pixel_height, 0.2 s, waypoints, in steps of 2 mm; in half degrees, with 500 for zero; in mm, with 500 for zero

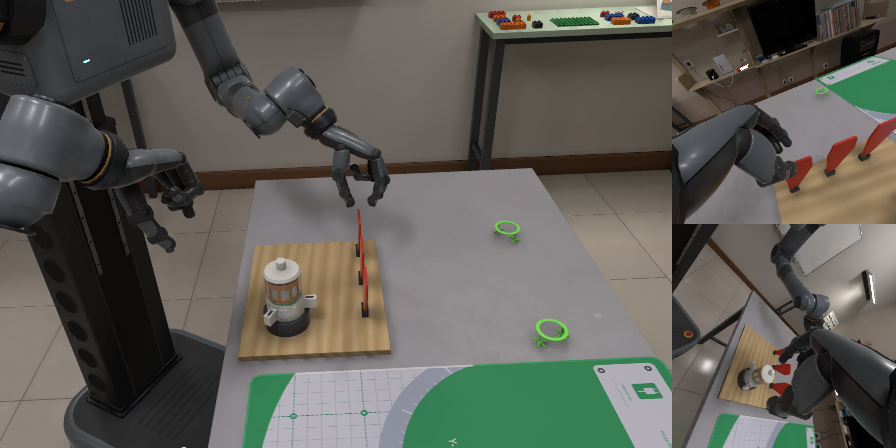R -219 409 633, 35 94 0, 28 -10 95, 35, tips 16 11 123, 27 81 125, 6 43 75, -13 40 67. L 26 530 886, 5 94 -34, -100 4 -4, 22, tips 17 -27 124, 25 -66 125, 6 -66 125, -13 -41 67. Camera 1426, -2 55 83, 100 4 0

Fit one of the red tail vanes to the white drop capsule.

R165224511500500500499t500500500i500500500m500500500r500500500 L360197448500501500501t500500500i500500500m500500500r500501499
